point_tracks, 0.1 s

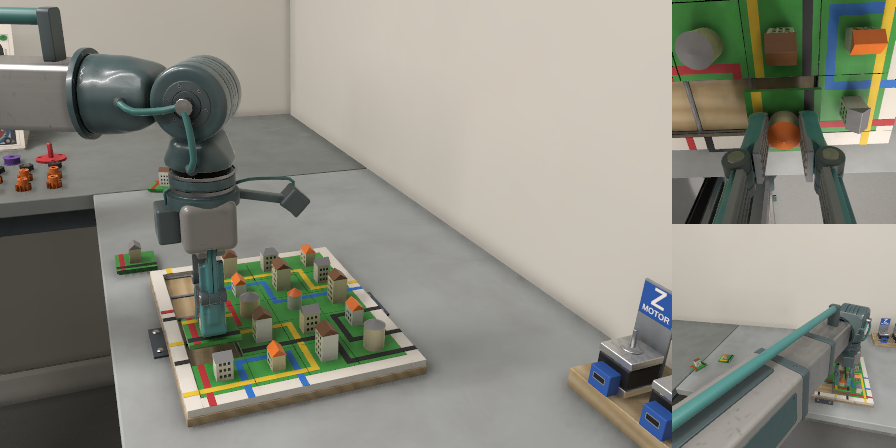R -133 94 672, -3 92 38, 36 36 -86, 22. Base. Camera 404, 2 -93 -38
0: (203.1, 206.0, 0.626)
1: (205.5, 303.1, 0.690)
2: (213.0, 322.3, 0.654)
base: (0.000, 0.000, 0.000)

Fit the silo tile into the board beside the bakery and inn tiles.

0: (203.3, 213.1, 0.630)
1: (207.8, 314.2, 0.684)
2: (211.5, 323.4, 0.667)
